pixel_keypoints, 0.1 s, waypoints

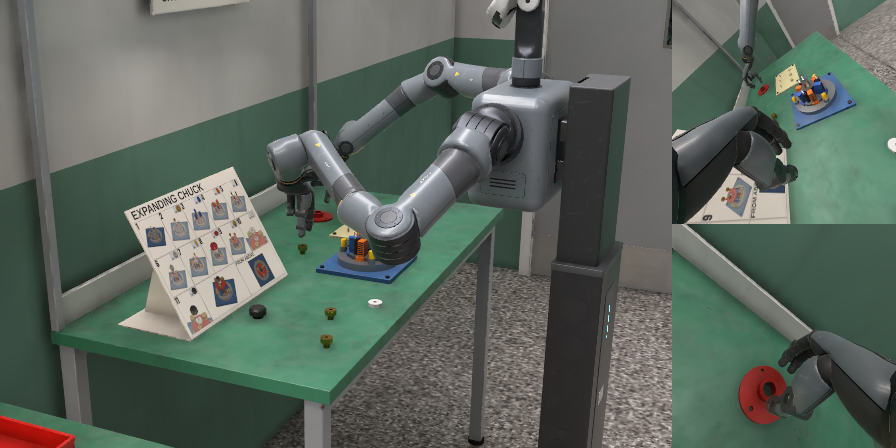R -57 -80 2699, 0 95 31, -91 -13 39, 47, tips 17 15 124, 26 79 124, 6 78 124, -13 41 67. L -74 8 2072, 0 95 31, -14 31 -94, 26, tips 16 -25 124, 25 -68 125, 6 -68 125, -13 -40 67. Base. Camera 813, 0 -95 -31

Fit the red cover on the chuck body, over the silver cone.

R480400500489460501471456500t500500500i500500500r500500500 L466428500466507502469499499t500501499i500500500m500499499r500500500 B500500500
